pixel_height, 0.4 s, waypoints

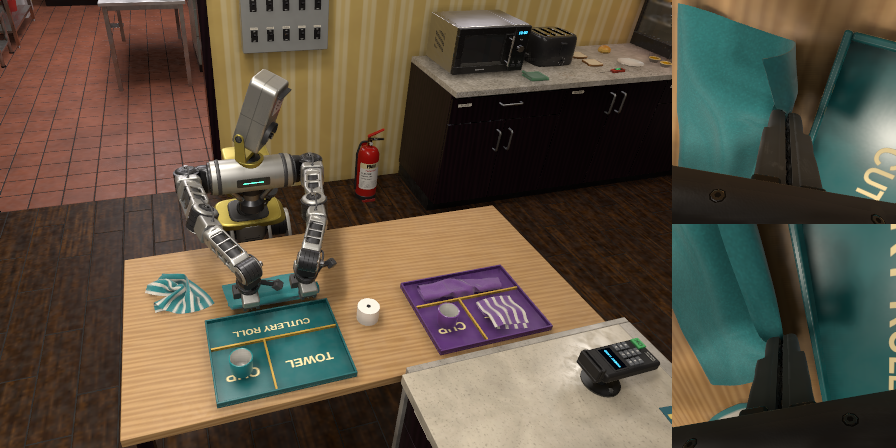R -220 1138 1151, -11 93 35, 27 36 -89, 1. L -58 1137 1203, -10 93 34, 28 36 -89, 1. Base. Camera 1178, 2 58 81, 100 -4 0

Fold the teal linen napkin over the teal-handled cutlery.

R247303041500500500527 L301292041500500500527 B500500500
